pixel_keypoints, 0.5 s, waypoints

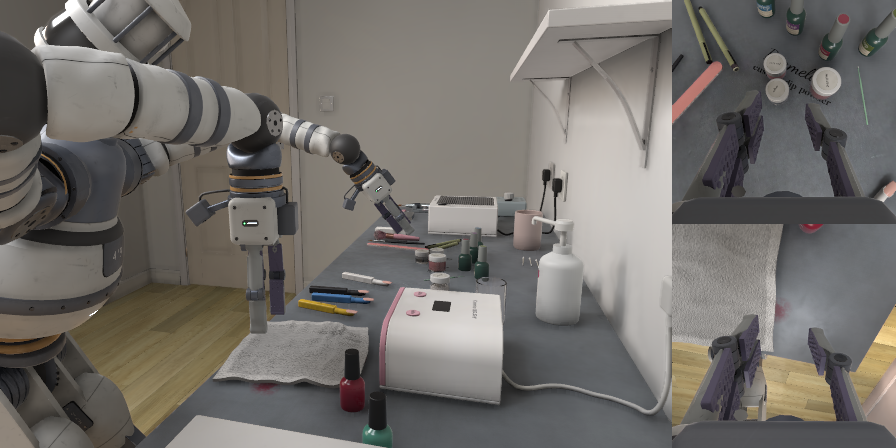R -92 108 622, 2 98 21, -6 21 -98, 48. L 161 2 1177, 61 74 28, 20 20 -96, 42. Camera 1096, -2 -98 -21

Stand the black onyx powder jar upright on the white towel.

R416483499429608497410638498 L545463519579523520570514519
